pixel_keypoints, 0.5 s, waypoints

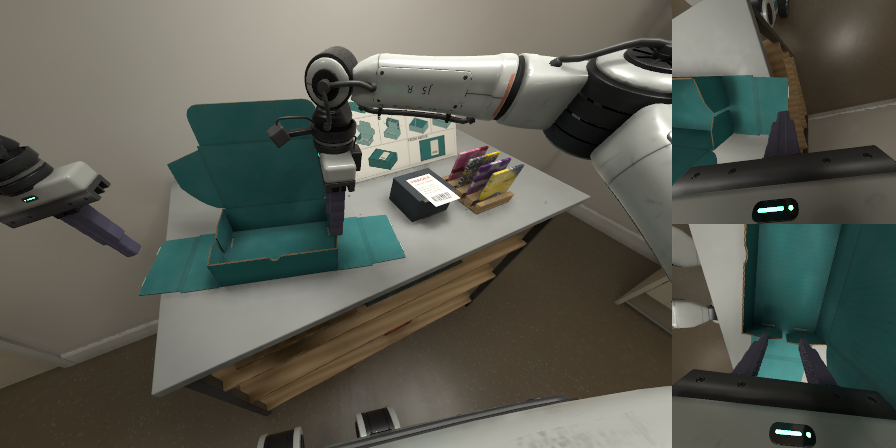R -4 -12 480, 0 69 72, -17 -71 68, 57. L -405 48 440, 19 65 73, -94 34 -6, 0. Base. Head -10 46. Camera 420, 0 -70 -72

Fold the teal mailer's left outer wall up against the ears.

R497424523501515513494476522 L263515650310568621321563616 B500500500 E501500
